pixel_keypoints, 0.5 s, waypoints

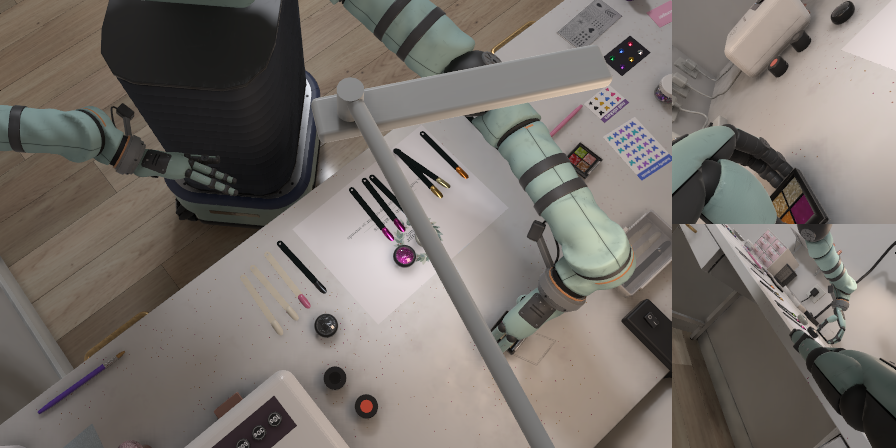R -240 -67 1001, 33 41 85, 90 12 -41, 22, tips 47 87 63, 22 118 85, 4 126 90. L 258 159 877, -3 35 93, 68 -68 28, 46, tips 11 -9 104, 17 -67 105, 3 -67 106. Camera 1648, 0 -34 -94

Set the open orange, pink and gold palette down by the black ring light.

R322389500352440501373443499t500500501i500502497m500503496 L691630506676637503657673508t500492499i500504500m500503499
